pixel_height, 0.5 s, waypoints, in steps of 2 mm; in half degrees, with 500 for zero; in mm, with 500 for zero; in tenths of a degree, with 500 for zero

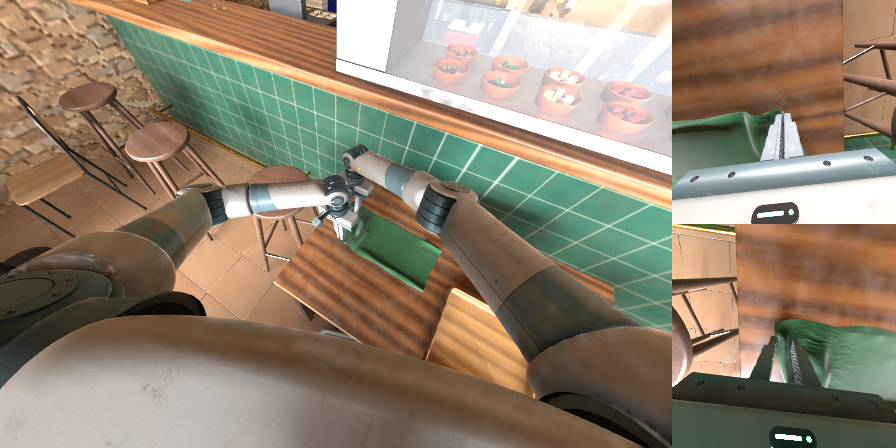R 69 750 538, 1 100 -6, 82 -5 -57, 28. L 22 746 417, 9 100 0, -81 8 58, 3. Base. Camera 1544, 0 85 53, 100 0 0

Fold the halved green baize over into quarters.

R356212394497501496477 L341234399500500500502 B500500500
